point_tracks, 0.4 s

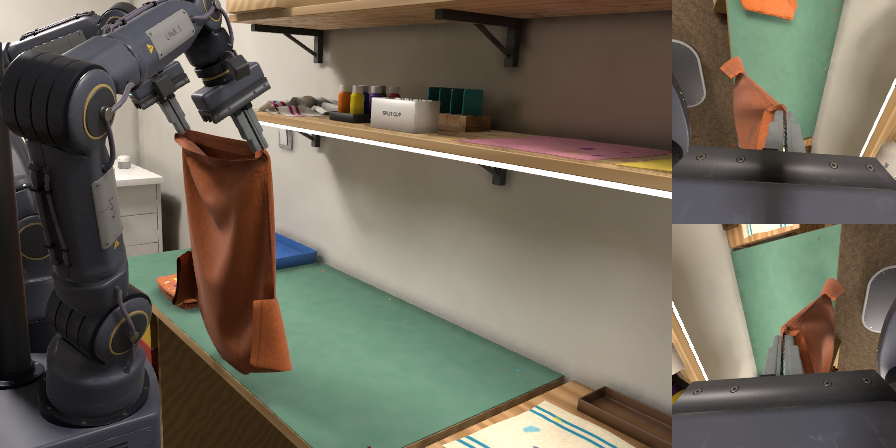R -129 -132 998, 37 78 50, -72 58 -38, 2. L -316 -199 1242, 38 78 50, 72 -58 38, 2. Base. Camera 615, 4 -97 -24
0: (223.0, 77.2, 0.938)
1: (261.9, 139.4, 1.002)
2: (251.6, 146.6, 0.994)
10: (150.1, 72.8, 1.183)
11: (185.3, 123.0, 1.246)
12: (176.5, 128.7, 1.238)
base: (0.000, 0.000, 0.000)

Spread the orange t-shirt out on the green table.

0: (222.9, 77.2, 0.938)
1: (261.5, 139.7, 1.002)
2: (252.2, 146.2, 0.994)
10: (150.0, 72.8, 1.182)
11: (184.9, 123.2, 1.246)
12: (176.9, 128.4, 1.238)
